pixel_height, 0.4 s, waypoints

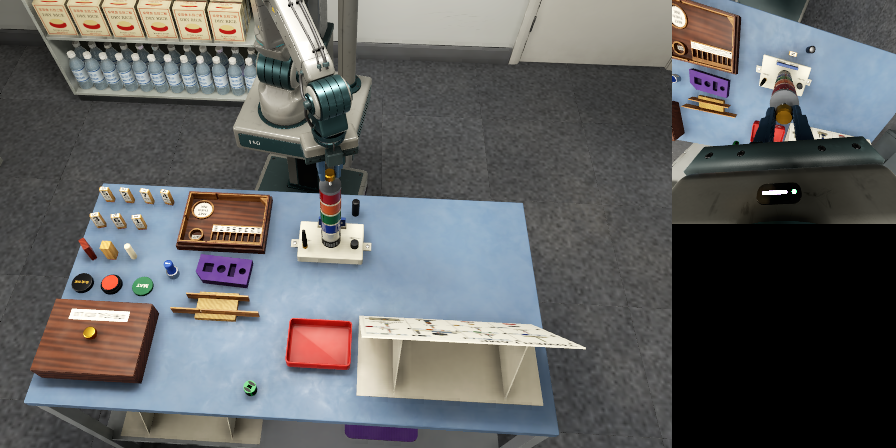R -15 922 717, 0 100 0, 96 0 28, 24. Base. Camera 1234, 0 84 54, 100 0 0

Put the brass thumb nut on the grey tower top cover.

R329177293500500500477 B500500500
